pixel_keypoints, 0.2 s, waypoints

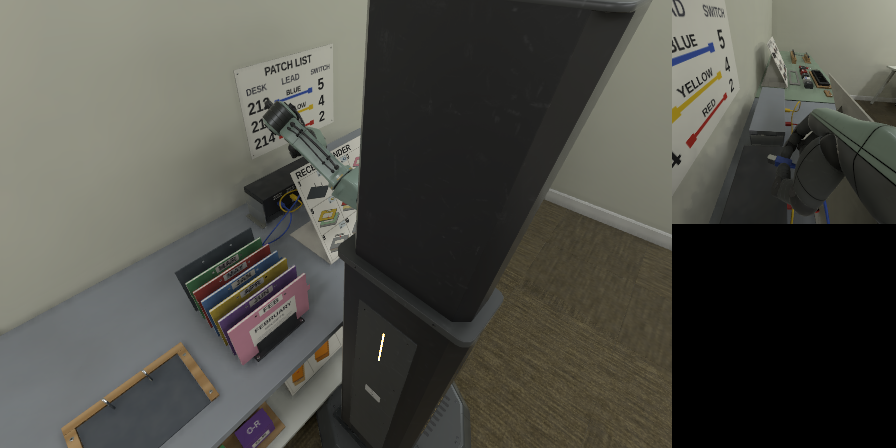R -108 -232 1086, -28 39 88, 88 -27 40, 1, tips 23 40 128, 26 66 131, 8 55 75, -13 52 67. Base. Camera 1552, 0 -74 -67

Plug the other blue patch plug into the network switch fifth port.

R475362500465397502469395498t501509496i501491494m500500500r500500500 B553500500
